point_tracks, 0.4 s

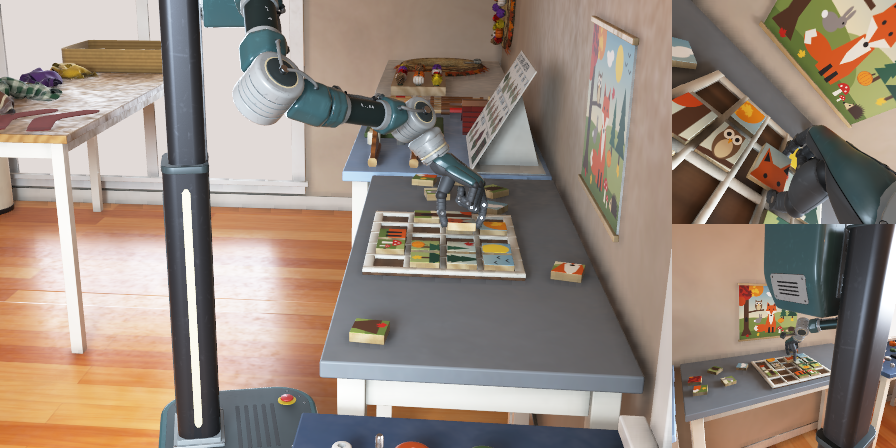R 246 -5 1736, -2 98 18, 99 4 -11, 33, tips 15 14 124, 15 78 126, 6 45 62, -10 42 56, -22 42 51. Base. Camera 589, 0 -95 -31
0: (463.9, 158.9, 1.714)
1: (447.4, 219.7, 1.739)
2: (474.7, 220.8, 1.733)
3: (0.015, 0.014, 0.124)
4: (0.015, 0.078, 0.126)
5: (0.006, 0.045, 0.062)
6: (-0.010, 0.042, 0.056)
7: (-0.022, 0.042, 0.051)
base: (0.000, 0.000, 0.000)

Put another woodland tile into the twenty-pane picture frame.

0: (462.9, 158.8, 1.722)
1: (450.4, 219.9, 1.740)
2: (469.6, 220.7, 1.736)
3: (0.015, 0.025, 0.123)
4: (0.016, 0.068, 0.125)
